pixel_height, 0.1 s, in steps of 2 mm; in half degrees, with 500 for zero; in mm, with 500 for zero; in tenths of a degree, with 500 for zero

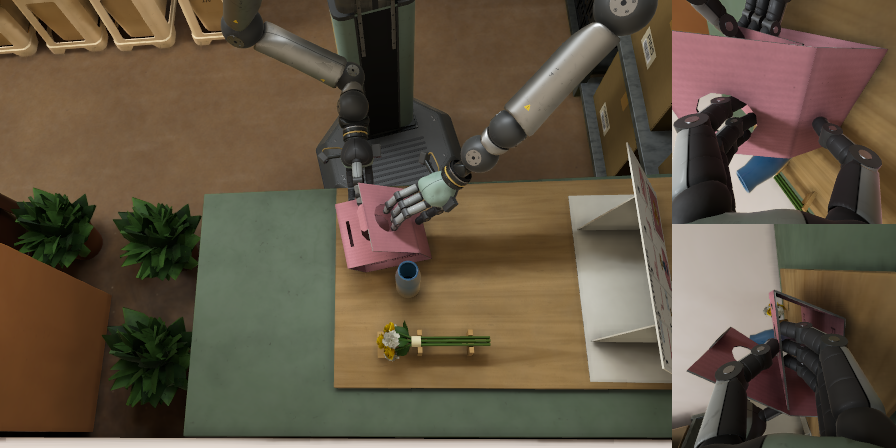R -87 1268 522, 6 20 -98, 2 98 20, 0, tips 0 -13 146, 23 3 144, 0 4 145, -23 4 146. L 22 1250 466, -64 71 -31, 70 70 17, 63, tips 0 43 145, 23 -49 147, 0 -38 147, -23 -48 146. Base. Camera 2176, -11 93 34, 99 11 0

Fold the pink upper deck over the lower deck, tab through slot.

R360199454500500500500t500509496i500493497m500497499r500498499 L407217463505507507497t500498500i500499500m500501500r500512500 B500500500
